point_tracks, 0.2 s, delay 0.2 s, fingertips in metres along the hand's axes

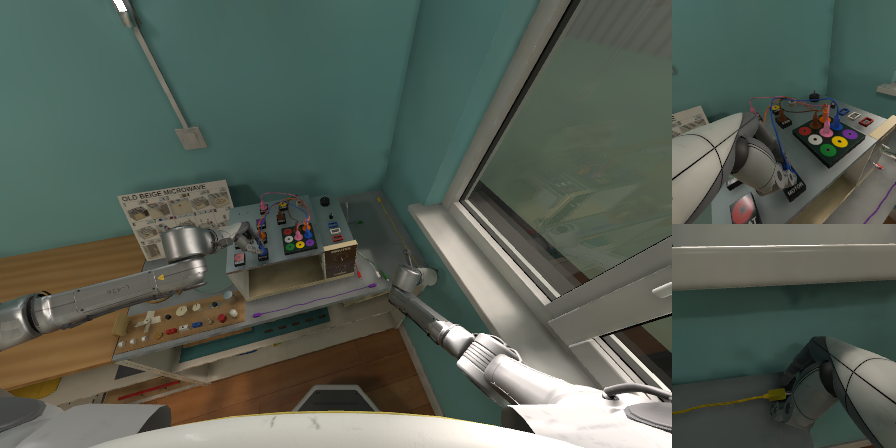R 368 202 966, 9 11 99, 99 12 -10, 15, tips 15 29 134, 17 73 136, 6 47 80, -11 44 71. L -245 75 723, 45 57 68, 0 77 -64, 1, tips 16 -37 135, 17 -61 137, 7 -47 78, -11 -44 70. Base. Head 0 49. Camera 1636, 0 -66 -75
0: (429.5, 273.0, 0.847)
1: (416.1, 269.3, 0.968)
2: (424.5, 270.4, 0.964)
3 thumb: (0.015, 0.029, 0.134)
4 index: (0.017, 0.073, 0.136)
5 middle: (0.006, 0.047, 0.080)
6 ring: (-0.011, 0.044, 0.071)
10: (230.4, 225.3, 0.641)
11: (258.3, 249.1, 0.716)
12: (259.7, 243.7, 0.730)
13 thumb: (0.016, -0.037, 0.135)
14 index: (0.017, -0.061, 0.137)
15 middle: (0.007, -0.047, 0.078)
16 ring: (-0.011, -0.044, 0.070)
base: (0.000, 0.000, 0.000)
head: (0.001, 0.850)

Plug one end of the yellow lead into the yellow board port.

0: (429.3, 273.3, 0.849)
1: (417.3, 269.7, 0.969)
2: (423.4, 270.6, 0.967)
3 thumb: (0.016, 0.034, 0.134)
4 index: (0.018, 0.064, 0.136)
6 ring: (-0.011, 0.044, 0.072)
10: (230.7, 225.4, 0.642)
11: (258.5, 249.3, 0.718)
12: (259.9, 243.9, 0.731)
13 thumb: (0.016, -0.035, 0.136)
14 index: (0.017, -0.062, 0.137)
16 ring: (-0.011, -0.044, 0.069)
head: (-0.001, 0.850)
